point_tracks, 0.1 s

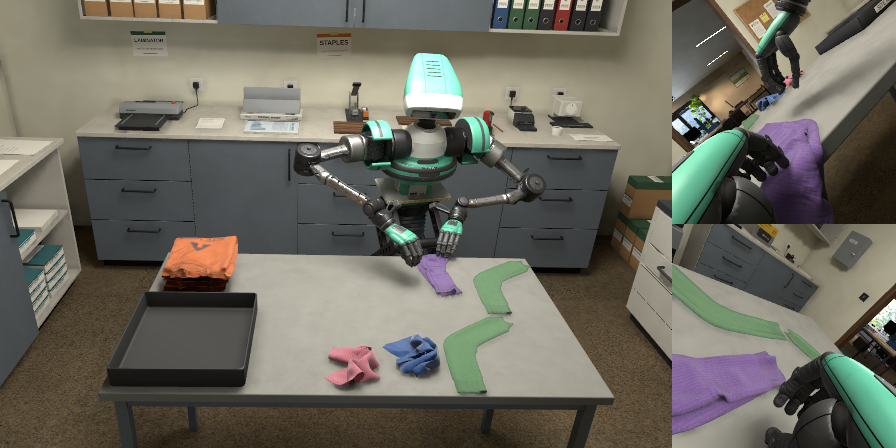R 255 123 1927, 22 93 28, 72 4 -69, 20, tips 15 29 124, 21 65 125, 4 65 125, -13 65 122, -28 68 110. L 390 109 2114, -22 98 1, 33 7 94, 61, tips 15 -9 124, 21 -85 125, 4 -85 125, -13 -85 122, -27 -87 109. Base. Camera 1012, 3 -90 -44
0: (404.2, 226.4, 1.893)
1: (406.0, 259.1, 1.941)
2: (415.7, 260.2, 1.913)
3: (0.015, 0.029, 0.124)
4: (0.021, 0.065, 0.125)
5: (0.004, 0.065, 0.125)
6: (-0.013, 0.065, 0.122)
7: (-0.028, 0.068, 0.110)
10: (447.7, 220.8, 2.113)
11: (442.3, 252.8, 2.152)
12: (438.9, 252.4, 2.076)
13: (0.015, -0.009, 0.124)
14: (0.021, -0.085, 0.125)
15: (0.004, -0.085, 0.125)
16: (-0.013, -0.085, 0.122)
17: (-0.027, -0.087, 0.109)
base: (0.000, 0.000, 0.000)

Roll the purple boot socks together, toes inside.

0: (411.9, 228.8, 1.870)
1: (412.3, 260.9, 1.924)
2: (421.6, 263.1, 1.894)
3: (0.015, 0.030, 0.124)
4: (0.021, 0.065, 0.126)
6: (-0.012, 0.066, 0.122)
7: (-0.028, 0.067, 0.109)
10: (447.7, 220.9, 2.113)
11: (442.3, 252.8, 2.152)
12: (438.8, 252.4, 2.076)
15: (0.004, -0.086, 0.125)
16: (-0.013, -0.086, 0.122)
17: (-0.027, -0.086, 0.109)
